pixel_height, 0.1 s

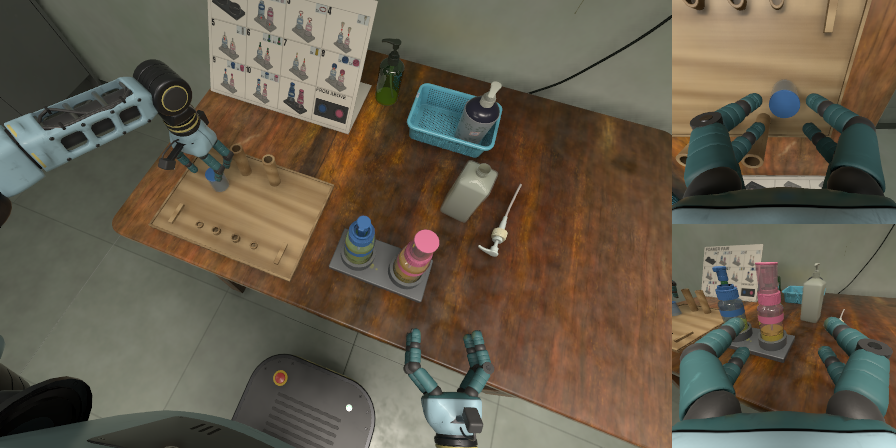R 182 580 52, 3 7 100, 100 0 -3, 82, tips 19 -49 131, 19 49 131, -19 49 131, -19 -49 131. L -279 621 424, 0 100 0, -93 0 37, 44, tips 19 30 131, 19 -30 131, -19 -30 131, -19 30 131. Base. Camera 711, 1 91 41, 100 -1 0

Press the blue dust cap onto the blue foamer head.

R442339131500500500501t500499500i500501501m500501500r500500500 L210167080500500500493t500496500i500506499m500507500r500494500 B500500500
